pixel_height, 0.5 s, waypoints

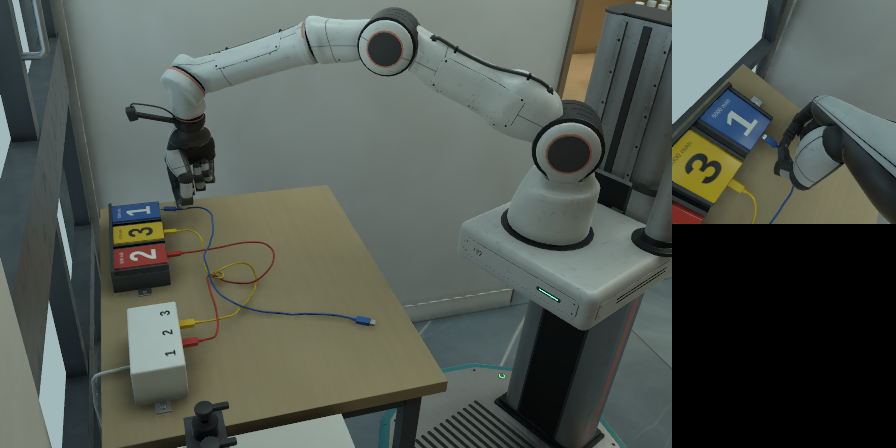R -299 734 1241, 13 89 -44, -30 46 84, 0, tips 25 58 155, 27 74 157, 10 64 89, -14 61 79, -31 60 71. Base. Camera 773, 2 52 85, 100 -4 0

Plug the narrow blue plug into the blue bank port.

R185209039502497493500t501510494i501490494m500500500r500500500l500501500 B500500500
